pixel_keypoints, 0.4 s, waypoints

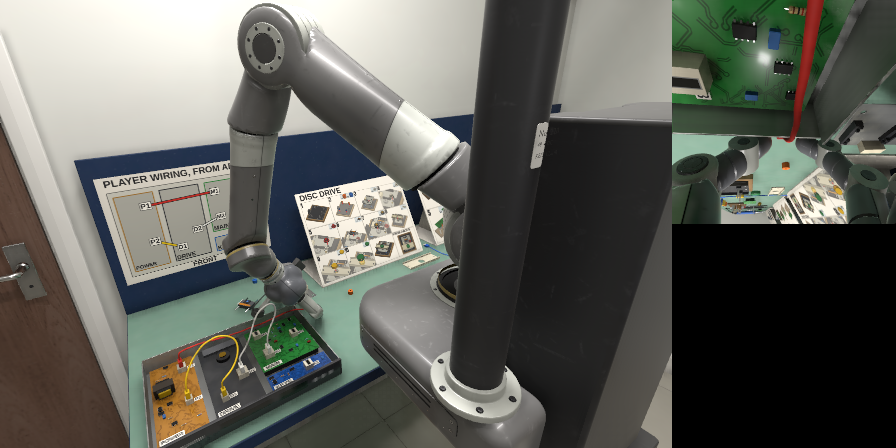R -67 221 882, 44 60 67, -63 -33 70, 24, tips 0 -25 176, 30 125 157, 0 22 178, -30 122 159. Base. Camera 1380, -5 -93 -37

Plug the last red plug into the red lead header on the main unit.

R452594506479630510472620503t500505500i500500500m500496500r500503498 B500500500
